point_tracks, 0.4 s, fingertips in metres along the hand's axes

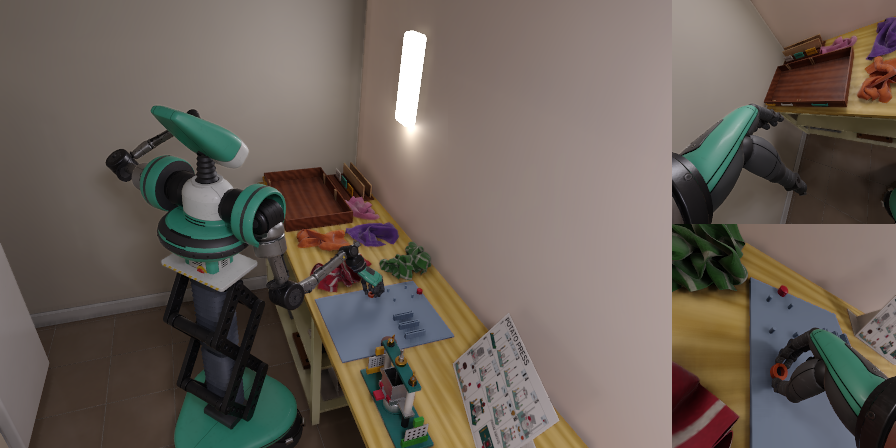R 146 281 1866, -4 86 51, 98 13 -15, 21, tips 15 27 124, 24 62 126, 6 63 125, -10 40 63, -21 39 56. L -500 -287 1971, -4 86 52, -50 43 -75, 96, tips 15 12 123, 21 -106 124, 4 -106 125, -13 -107 122, -28 -104 102. Base. Camera 2044, 4 -85 -52
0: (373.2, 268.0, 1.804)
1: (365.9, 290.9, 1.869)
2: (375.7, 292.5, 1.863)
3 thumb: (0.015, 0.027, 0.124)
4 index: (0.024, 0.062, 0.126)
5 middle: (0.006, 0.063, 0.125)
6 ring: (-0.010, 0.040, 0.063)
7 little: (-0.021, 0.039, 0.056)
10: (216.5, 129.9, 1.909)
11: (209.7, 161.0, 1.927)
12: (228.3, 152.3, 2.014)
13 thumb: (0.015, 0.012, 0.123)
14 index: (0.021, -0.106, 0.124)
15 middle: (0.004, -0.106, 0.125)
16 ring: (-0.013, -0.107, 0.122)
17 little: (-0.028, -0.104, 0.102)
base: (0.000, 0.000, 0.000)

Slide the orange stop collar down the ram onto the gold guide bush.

0: (373.2, 267.6, 1.803)
1: (367.8, 290.9, 1.866)
2: (373.9, 291.8, 1.863)
3 thumb: (0.016, 0.036, 0.122)
4 index: (0.023, 0.056, 0.124)
5 middle: (0.006, 0.057, 0.123)
6 ring: (-0.009, 0.040, 0.059)
7 little: (-0.021, 0.039, 0.053)
